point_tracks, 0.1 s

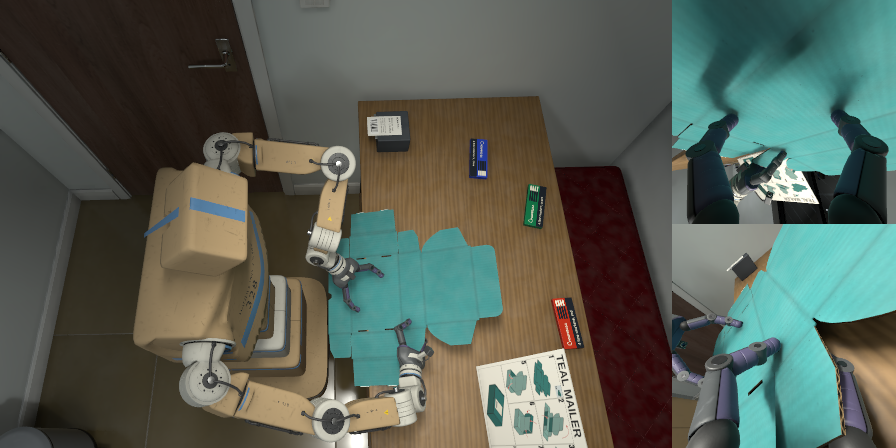R 222 290 1456, 13 -71 69, 80 48 35, 6, tips 0 -12 139, 0 10 140. L 98 206 1519, 62 56 55, 58 -80 16, 110, tips 0 64 146, 0 -63 147. Base. Camera 1501, -3 -39 -92
0: (410.0, 359.1, 1.373)
1: (407.7, 320.4, 1.451)
2: (414.2, 324.0, 1.460)
3: (0.000, -0.012, 0.139)
4: (0.000, 0.010, 0.140)
10: (343.2, 270.6, 1.453)
11: (379.2, 273.0, 1.530)
12: (355.0, 308.1, 1.509)
13: (0.000, 0.064, 0.146)
14: (0.000, -0.063, 0.147)
base: (0.000, 0.000, 0.000)

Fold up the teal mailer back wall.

0: (411.9, 359.4, 1.372)
1: (407.1, 318.8, 1.446)
2: (418.6, 326.0, 1.464)
3: (0.000, -0.024, 0.146)
4: (0.000, 0.023, 0.147)
10: (345.0, 268.8, 1.467)
11: (378.8, 276.2, 1.541)
12: (357.0, 306.3, 1.514)
13: (0.000, 0.061, 0.147)
14: (0.000, -0.061, 0.147)
